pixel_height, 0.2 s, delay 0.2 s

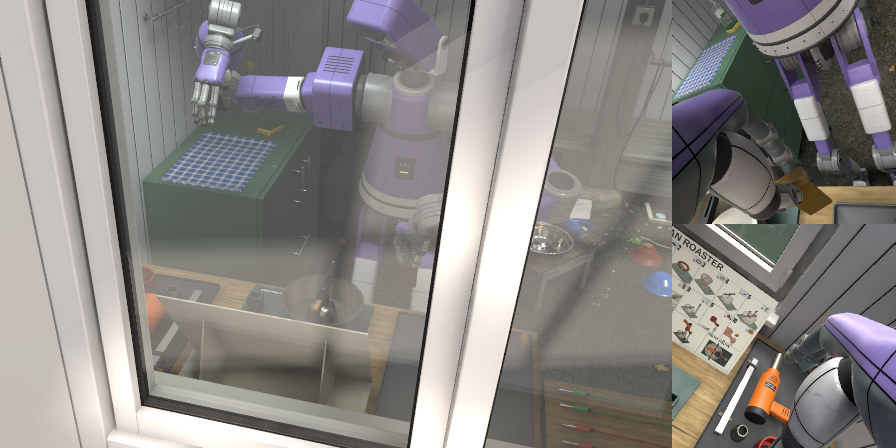R -246 610 1503, 0 100 0, -22 0 -98, 96, tips 15 -12 123, 21 106 124, 4 106 125, -13 107 122. L 223 896 1340, 1 100 3, 28 3 -96, 7, tips 15 -36 124, 21 -58 126, 3 -58 126, -12 -52 121. Base. Camera 1087, 2 51 86, 100 -5 0

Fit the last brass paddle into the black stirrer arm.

R217110477 L389254197501467500493t501487496i500507498m500505498r500500500 B500500500
